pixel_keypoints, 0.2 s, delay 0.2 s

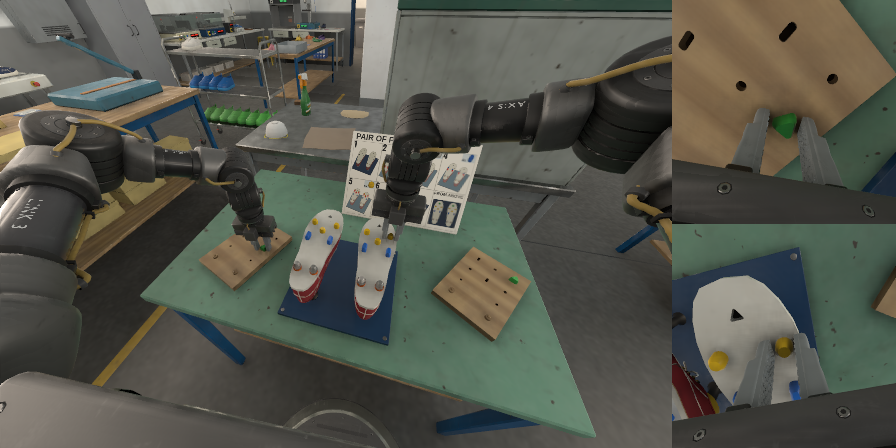R 142 27 578, 0 71 71, 96 19 -19, 20. L -235 72 720, 0 71 71, 100 6 -7, 28. Base. Camera 591, 0 -71 -71

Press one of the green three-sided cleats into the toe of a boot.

R564456493544510495563515492 L416491496429531497423530495 B500500500
